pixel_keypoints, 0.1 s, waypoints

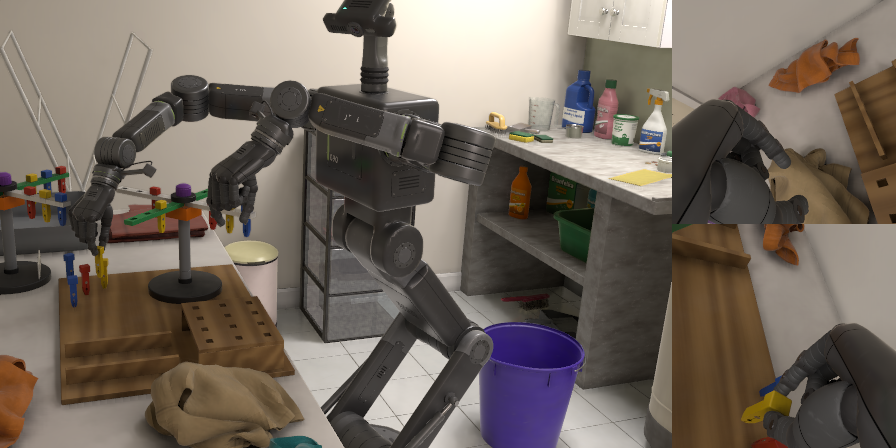R -530 54 1756, -4 95 30, -34 27 -90, 3, tips 15 34 124, 17 59 125, 7 44 69, -10 40 61, -21 40 55. L -181 -12 1380, -4 95 31, 86 -12 50, 15, tips 15 -26 124, 15 -68 125, 6 -43 74, -10 -40 66, -22 -39 59. Base. Camera 1542, 4 -95 -30

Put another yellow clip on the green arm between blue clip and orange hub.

R267413496272490495268493498t501515495i502484494m500500497r500500498l500501498 L396389500404488499389490501t500501500i500499501m500500500r500499499l500500500 B500500500
